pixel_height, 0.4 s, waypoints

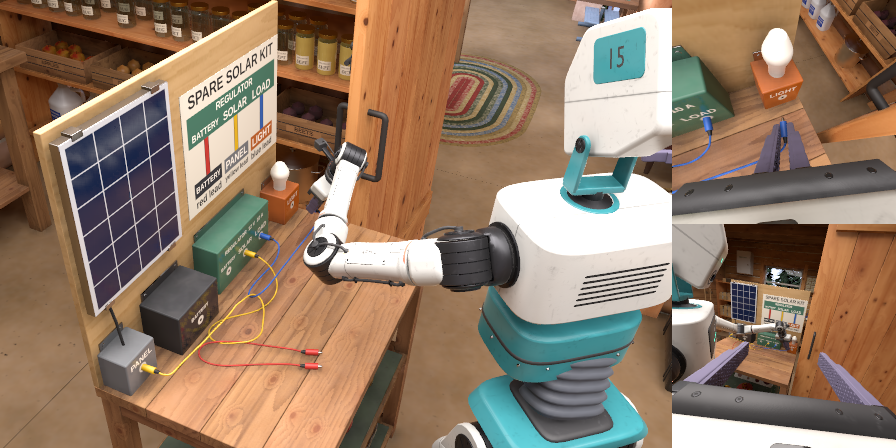R 700 620 1214, -97 15 18, 18 0 98, 128. L 5 974 1408, -31 85 42, 61 -16 77, 13. Base. Camera 1061, 4 59 81, 100 -7 0

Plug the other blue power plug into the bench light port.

R641139441500500500500 L306205059502470501487 B500500500
